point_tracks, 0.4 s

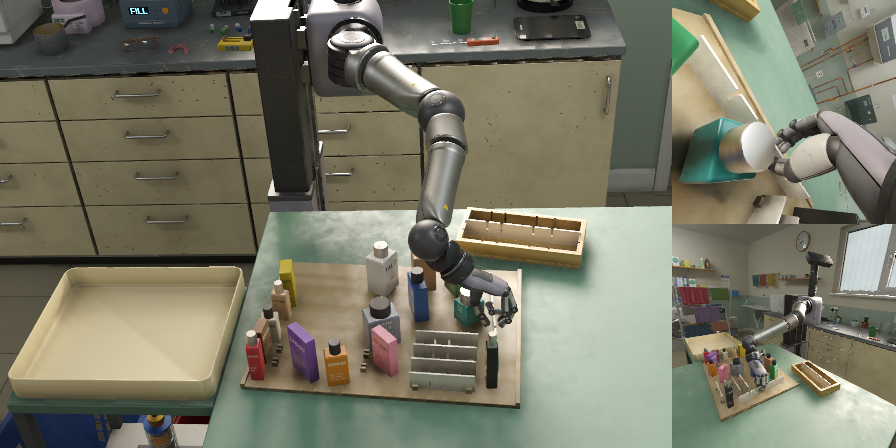R 282 172 1576, 16 91 39, 98 -11 -15, 13, tips 13 27 104, 20 52 105, 5 52 105, -8 34 55. Base. Camera 1102, -8 -82 -57
0: (486.8, 259.1, 1.529)
1: (483.6, 319.9, 1.578)
2: (502.1, 318.2, 1.573)
3: (0.013, 0.027, 0.104)
4: (0.020, 0.052, 0.105)
5: (0.005, 0.052, 0.105)
6: (-0.008, 0.034, 0.055)
base: (0.000, 0.000, 0.000)

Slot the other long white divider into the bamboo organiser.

0: (486.9, 259.0, 1.529)
1: (487.0, 319.4, 1.577)
2: (499.0, 318.3, 1.574)
3: (0.013, 0.031, 0.104)
4: (0.020, 0.043, 0.106)
5: (0.005, 0.045, 0.105)
